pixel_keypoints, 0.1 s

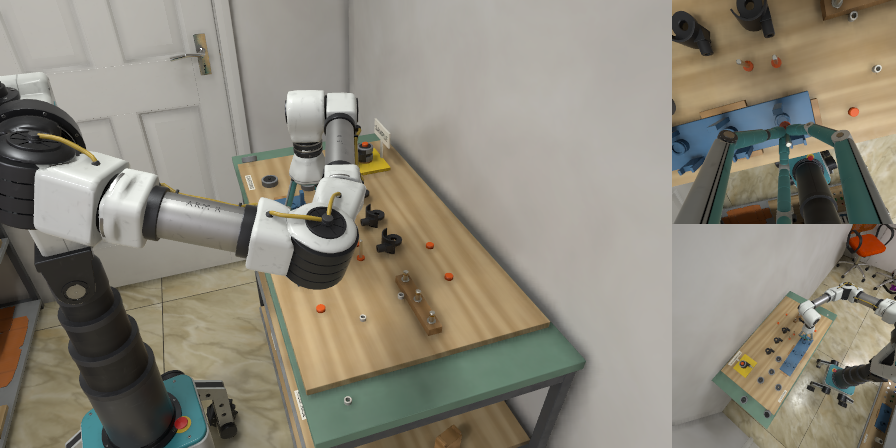R -51 18 1114, 3 81 58, -47 52 -71, 3, tips 0 -4 199, 8 5 200, -8 5 200. Base. Camera 782, -3 -81 -59

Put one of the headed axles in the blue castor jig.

R473456516477519513474524517t500504499i490497496m509498497 B500500500
